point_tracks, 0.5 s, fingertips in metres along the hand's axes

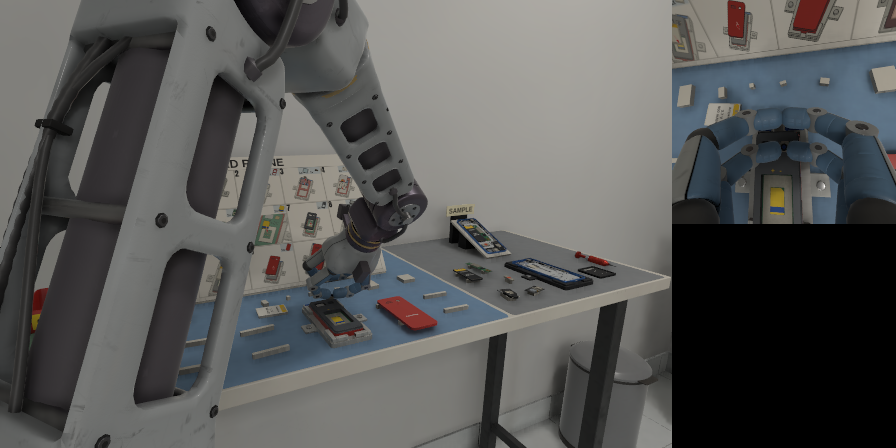R -15 115 727, -37 62 69, 90 5 44, 0, tips 18 -8 130, 18 5 130, -18 10 131, -18 -11 131. Base. Camera 323, 0 -97 -23
0: (353.3, 248.1, 0.644)
1: (321.9, 286.4, 0.723)
2: (331.8, 286.2, 0.731)
3 thumb: (0.018, -0.008, 0.130)
4 index: (0.018, 0.005, 0.130)
5 middle: (-0.018, 0.010, 0.131)
6 ring: (-0.018, -0.011, 0.131)
base: (0.000, 0.000, 0.000)

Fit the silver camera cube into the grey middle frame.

0: (355.2, 256.9, 0.640)
1: (322.5, 289.6, 0.724)
2: (332.6, 289.2, 0.732)
3 thumb: (0.018, -0.007, 0.129)
4 index: (0.018, 0.003, 0.129)
5 middle: (-0.018, 0.005, 0.129)
6 ring: (-0.018, -0.006, 0.129)
